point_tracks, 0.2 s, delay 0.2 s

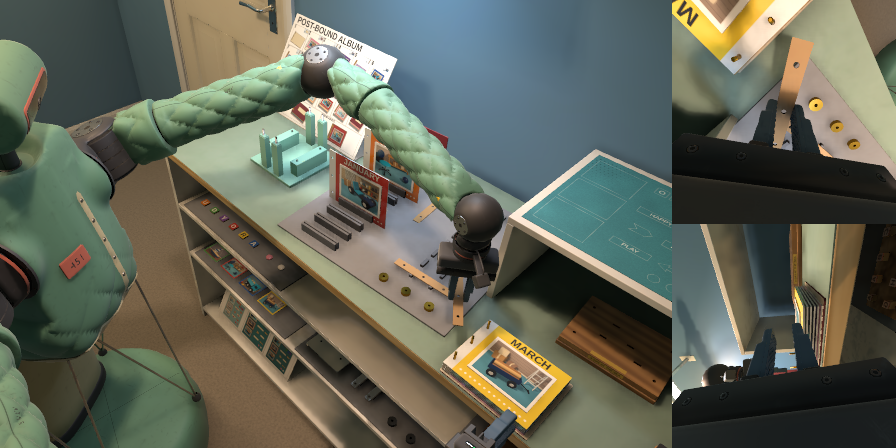R 292 340 948, 74 -45 51, 9 81 58, 22. L 251 143 1137, -2 74 67, -99 -13 12, 19. Base. Camera 1758, 1 -74 -67
0: (462.8, 470.4, 0.887)
1: (507.5, 415.3, 0.936)
2: (505.5, 430.0, 0.960)
10: (468.4, 251.4, 1.056)
11: (448.4, 291.6, 1.139)
12: (467.6, 294.3, 1.135)
base: (0.000, 0.000, 0.000)

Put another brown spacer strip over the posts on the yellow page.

0: (462.6, 470.4, 0.887)
1: (507.4, 415.3, 0.935)
2: (505.4, 430.0, 0.960)
10: (481.8, 270.4, 1.016)
11: (465.4, 310.0, 1.101)
12: (475.2, 313.8, 1.094)
